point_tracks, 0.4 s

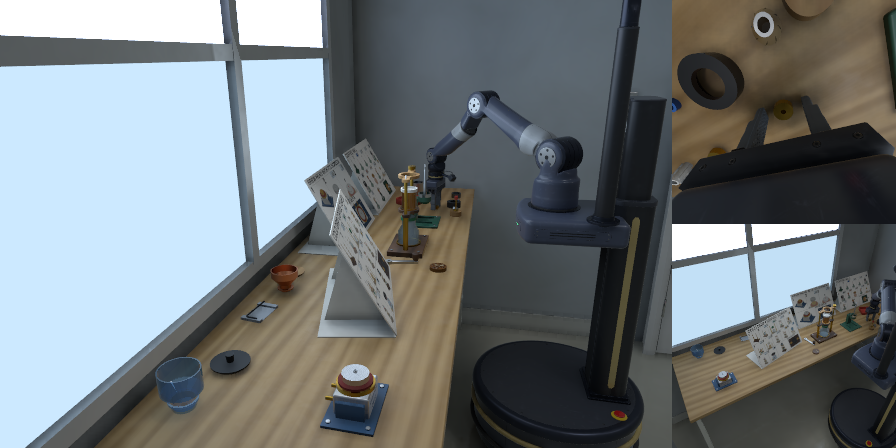R 439 -81 2199, 4 95 31, -52 28 -81, 51. Base. Camera 1420, -4 -95 -31
0: (435.2, 178.0, 2.162)
1: (437.5, 202.6, 2.228)
2: (431.8, 206.7, 2.171)
base: (0.000, 0.000, 0.000)

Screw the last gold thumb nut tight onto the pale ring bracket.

0: (435.0, 178.0, 2.161)
1: (436.0, 203.6, 2.212)
2: (433.3, 205.5, 2.186)
